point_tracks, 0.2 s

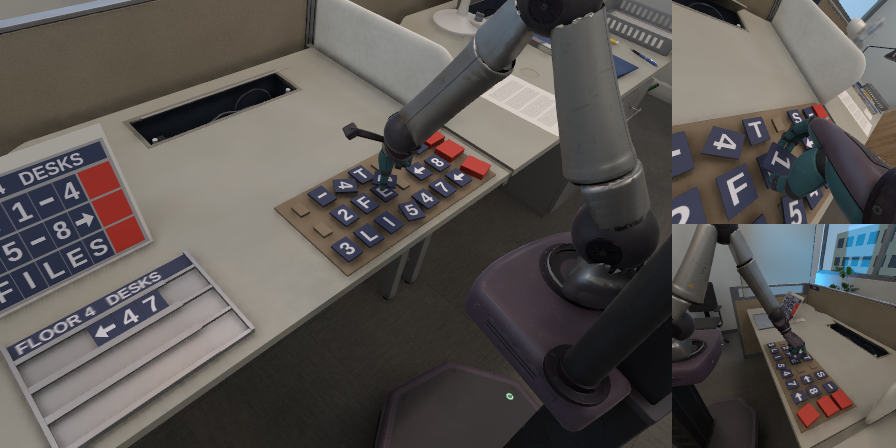R 111 -108 1135, -10 69 72, 18 -70 69, 40, tips 15 20 124, 24 74 125, 7 74 125, -10 41 57, -22 41 52. Base. Camera 794, 10 -69 -72
0: (392.9, 133.5, 1.049)
1: (381.9, 184.5, 1.114)
2: (384.8, 168.1, 1.156)
3: (0.015, 0.020, 0.124)
4: (0.024, 0.074, 0.125)
5: (0.007, 0.074, 0.125)
6: (-0.010, 0.041, 0.057)
7: (-0.022, 0.041, 0.052)
base: (0.000, 0.000, 0.000)

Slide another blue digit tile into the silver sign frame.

0: (368.3, 143.2, 1.015)
1: (362.6, 193.2, 1.087)
2: (358.6, 179.8, 1.116)
3: (0.016, 0.037, 0.121)
4: (0.023, 0.066, 0.124)
5: (0.006, 0.066, 0.123)
6: (-0.010, 0.042, 0.056)
7: (-0.021, 0.041, 0.051)
